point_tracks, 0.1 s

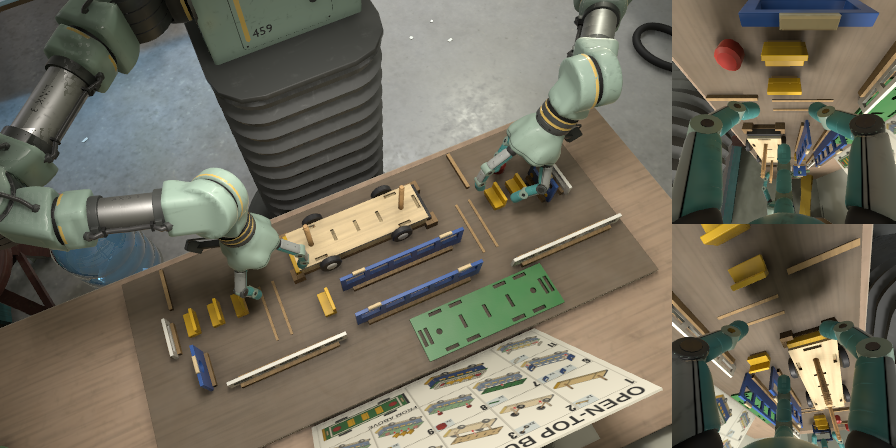R -113 73 892, 22 43 88, 46 -84 29, 90, tips 0 -53 147, 46 26 147, -46 26 147. L 295 -77 928, -32 56 77, 76 63 -15, 64, tips 0 40 147, 34 -20 147, -34 -20 147. Base. Camera 914, -9 -44 -89
0: (244.5, 237.3, 0.787)
1: (254.6, 292.6, 0.876)
2: (285.7, 238.3, 0.908)
3: (0.000, -0.053, 0.147)
4: (0.046, 0.026, 0.147)
5: (-0.046, 0.026, 0.147)
10: (538.7, 134.9, 0.836)
11: (516.4, 195.0, 0.922)
12: (479.2, 166.5, 0.934)
13: (0.000, 0.040, 0.147)
14: (0.034, -0.020, 0.147)
15: (-0.034, -0.020, 0.147)
base: (0.000, 0.000, 0.000)

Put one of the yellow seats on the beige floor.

0: (222.4, 256.1, 0.782)
1: (243.9, 309.5, 0.870)
2: (262.9, 249.7, 0.906)
3: (0.000, -0.054, 0.147)
4: (0.046, 0.027, 0.147)
10: (538.6, 134.9, 0.836)
11: (516.5, 195.1, 0.922)
12: (479.0, 166.4, 0.934)
14: (0.035, -0.020, 0.147)
15: (-0.035, -0.020, 0.147)
